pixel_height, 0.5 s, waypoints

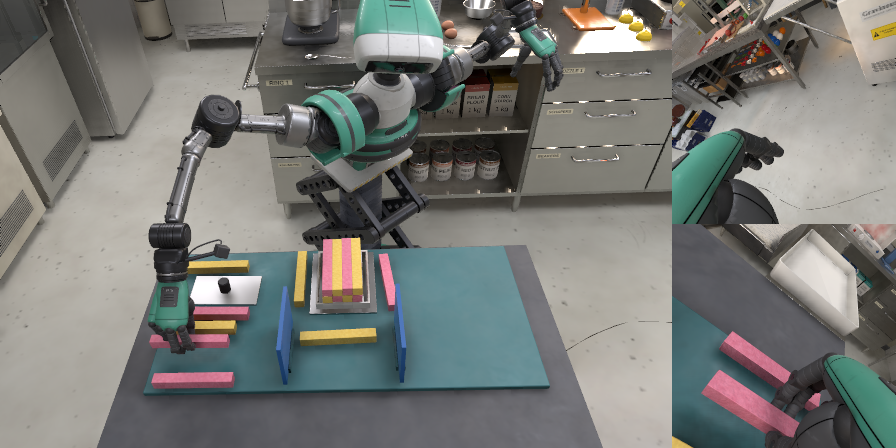R -344 872 643, 0 100 1, -3 1 -100, 14, tips 15 31 124, 24 61 125, 6 61 125, -10 40 59, -21 40 54. L 507 683 1340, 0 100 0, -66 0 75, 96, tips 15 12 123, 21 -106 124, 4 -106 125, -13 -107 122, -28 -104 102. Base. Camera 933, -3 66 75, 100 5 0

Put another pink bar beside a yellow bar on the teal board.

R190344044498499499486t501510497i499494498m501496498r499502497l500502497 L531079249
